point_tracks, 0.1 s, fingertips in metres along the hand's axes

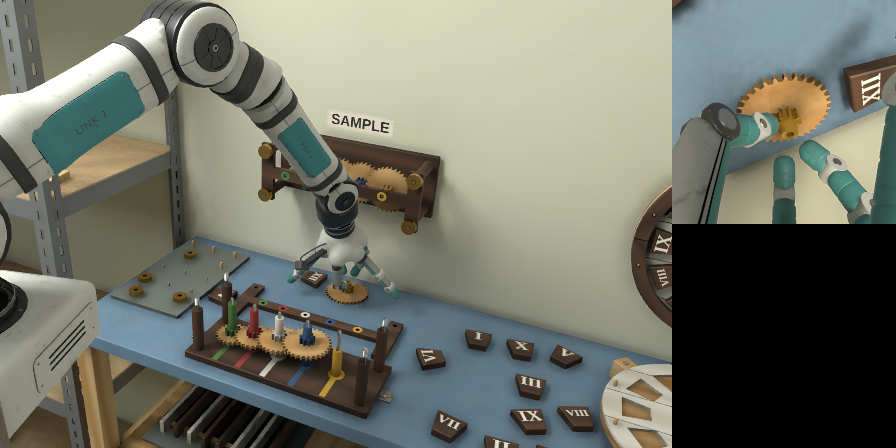R 22 110 1258, 10 69 72, 26 -72 65, 25, tips 0 -21 147, 110 -35 132, 12 17 147, -12 17 147, -112 -37 129. Base. Camera 688, 6 -90 -43
0: (340.3, 237.3, 1.172)
1: (342.8, 283.9, 1.244)
2: (348.1, 267.3, 1.273)
3 thumb: (0.000, -0.021, 0.147)
4 index: (0.110, -0.035, 0.132)
5 middle: (0.012, 0.017, 0.147)
6 ring: (-0.012, 0.017, 0.147)
7 little: (-0.112, -0.037, 0.129)
base: (0.000, 0.000, 0.000)

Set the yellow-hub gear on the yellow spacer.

0: (340.9, 237.9, 1.177)
1: (343.7, 284.0, 1.250)
2: (348.6, 267.1, 1.279)
4 index: (0.113, -0.036, 0.129)
5 middle: (0.012, 0.016, 0.147)
6 ring: (-0.012, 0.016, 0.147)
7 little: (-0.113, -0.036, 0.129)
